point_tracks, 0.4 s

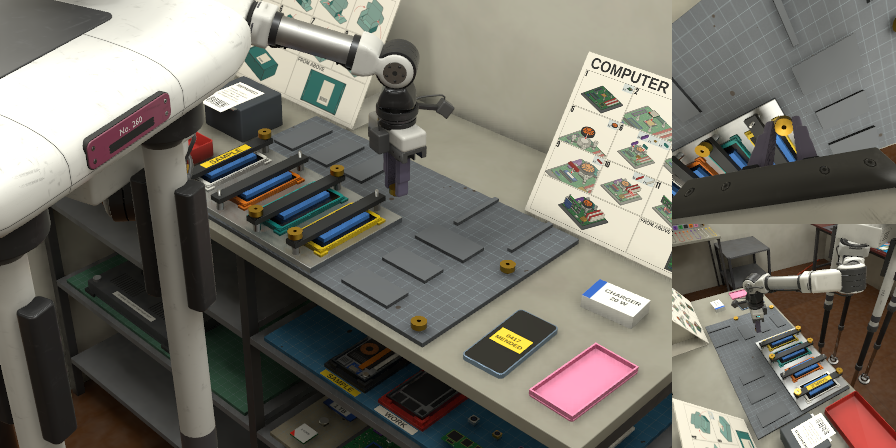R 103 -67 1910, 2 84 54, 49 46 -74, 23. Base. Camera 1929, -2 -84 -54
0: (396.0, 120.8, 1.845)
1: (388.8, 178.1, 1.926)
2: (402.2, 189.1, 1.893)
base: (0.000, 0.000, 0.000)

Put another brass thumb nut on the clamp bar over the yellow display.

0: (376.7, 113.2, 1.887)
1: (369.2, 171.1, 1.963)
2: (384.3, 178.4, 1.941)
